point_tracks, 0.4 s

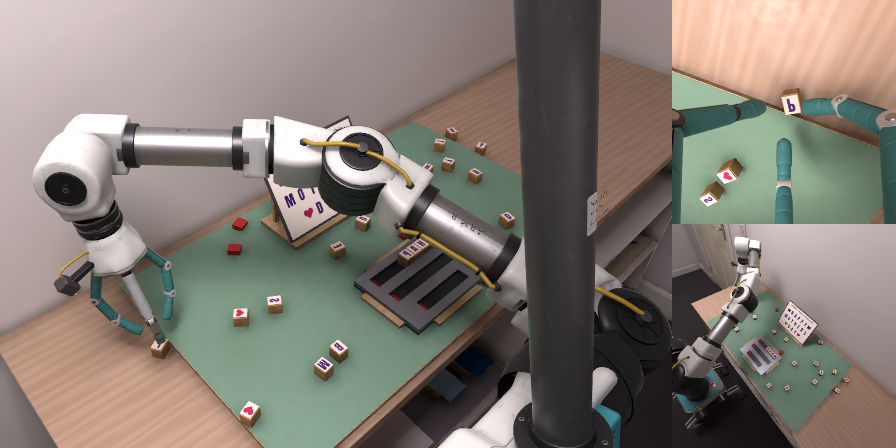R -280 158 898, 14 76 63, -53 -48 70, 39, tips 0 -26 200, 22 12 199, -22 13 200. Base. Camera 780, 0 -75 -66
0: (124.4, 270.1, 0.822)
1: (159.3, 337.0, 0.878)
2: (147.5, 314.0, 0.919)
3: (0.000, -0.026, 0.200)
4: (0.022, 0.012, 0.199)
5: (-0.022, 0.013, 0.200)
base: (0.000, 0.000, 0.000)

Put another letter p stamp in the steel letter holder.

0: (134.7, 262.2, 0.834)
1: (141.4, 337.4, 0.876)
2: (163.7, 312.3, 0.922)
3: (0.000, -0.025, 0.199)
